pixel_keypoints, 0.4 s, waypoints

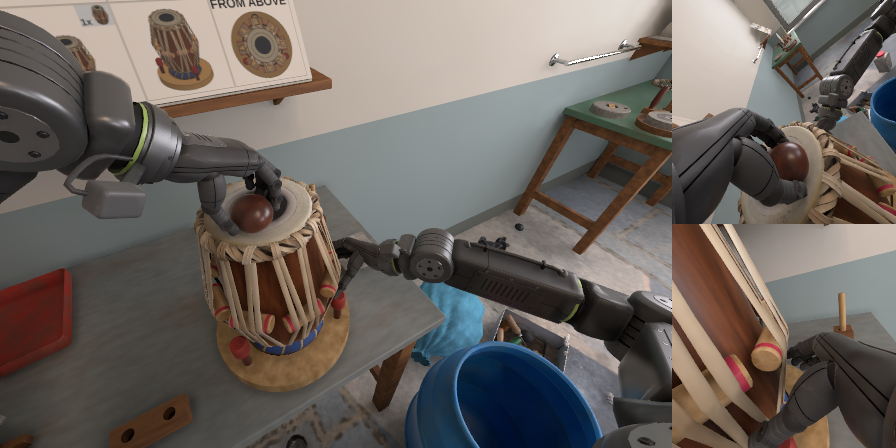R -19 93 549, -76 62 17, -37 -64 67, 81, tips 13 -11 103, 18 89 104, 3 90 105, -10 90 102, -24 88 85. L -98 -12 335, 10 65 75, -71 58 -41, 42, tips 12 -12 105, 18 -66 105, 4 -68 105, -11 -62 102, -23 -62 92. Base. Head -14 43. Camera 1290, 0 -73 -68

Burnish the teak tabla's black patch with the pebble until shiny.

R537513500499601500481543500t500500500i500500500m500500500r500500500l500499501 L399334566419488557449457538t502467491i499519496m500512497r501504499l500500500 B500500500
